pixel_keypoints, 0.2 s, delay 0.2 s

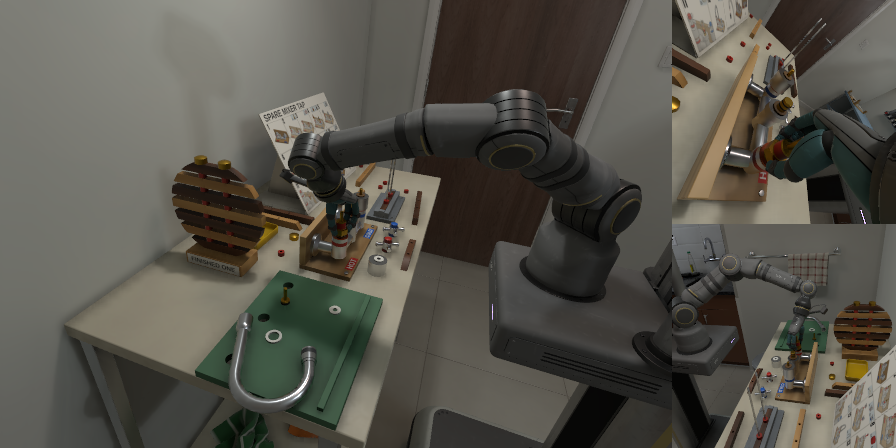R 10 10 794, -6 87 49, 72 -30 63, 23, tips 12 21 104, 20 57 105, 5 56 105. Base. Camera 493, 6 -87 -49

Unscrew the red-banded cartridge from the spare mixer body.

R508428501504510502504500499t504526491i498487496m500487495 B500500500
